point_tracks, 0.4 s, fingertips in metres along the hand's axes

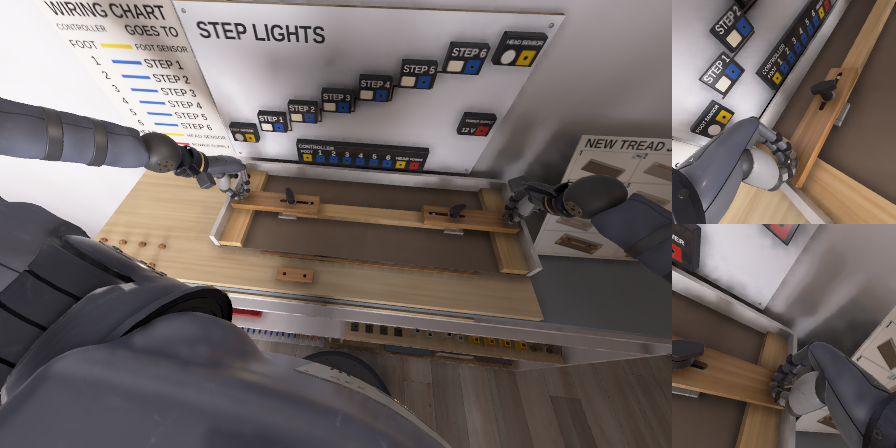R 443 -21 624, -1 56 83, 35 -78 52, 9, tips 15 33 124, 23 56 126, 7 58 125, -10 43 56, -22 42 51. L -256 -85 667, 0 56 83, -61 66 -45, 7, tips 15 -33 124, 25 -55 127, 6 -55 125, -10 -42 56, -22 -42 51. Base. Head 26 56. Camera 1470, 0 -56 -83
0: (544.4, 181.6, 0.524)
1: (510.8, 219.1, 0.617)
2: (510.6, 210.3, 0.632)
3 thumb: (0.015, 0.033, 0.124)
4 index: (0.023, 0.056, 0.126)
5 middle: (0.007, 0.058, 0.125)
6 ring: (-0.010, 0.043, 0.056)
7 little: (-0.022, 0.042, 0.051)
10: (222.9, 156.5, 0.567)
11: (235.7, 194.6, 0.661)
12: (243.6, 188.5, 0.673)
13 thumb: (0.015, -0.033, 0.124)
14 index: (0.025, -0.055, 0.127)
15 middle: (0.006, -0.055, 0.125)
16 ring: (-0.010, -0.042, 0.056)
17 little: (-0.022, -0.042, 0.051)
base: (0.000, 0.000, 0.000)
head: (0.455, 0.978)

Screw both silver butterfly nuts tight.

0: (544.5, 181.3, 0.525)
1: (510.3, 217.3, 0.620)
2: (511.9, 211.9, 0.629)
3 thumb: (0.017, 0.047, 0.120)
4 index: (0.022, 0.048, 0.123)
5 middle: (0.006, 0.054, 0.123)
6 ring: (-0.010, 0.044, 0.055)
7 little: (-0.021, 0.042, 0.051)
10: (222.7, 156.6, 0.568)
11: (235.9, 193.2, 0.663)
12: (242.6, 189.5, 0.671)
13 thumb: (0.017, -0.048, 0.120)
14 index: (0.022, -0.044, 0.123)
15 middle: (0.006, -0.050, 0.123)
16 ring: (-0.011, -0.043, 0.056)
17 little: (-0.021, -0.041, 0.051)
base: (0.000, 0.000, 0.001)
head: (0.452, 0.978)
